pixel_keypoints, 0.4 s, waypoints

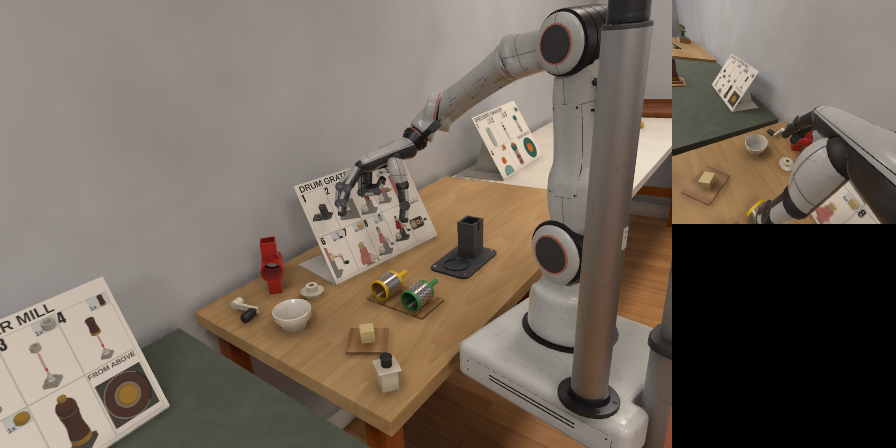R 90 -29 1162, -10 99 5, -99 -11 12, 127, tips 22 -7 176, 34 141 178, 9 141 178, -14 57 94, -30 56 85. Base. Camera 1480, -11 -92 -37

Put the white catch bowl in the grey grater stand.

R513420474543497501480495467t500500500i500500500m500500500r500500500l500500500 B500500500
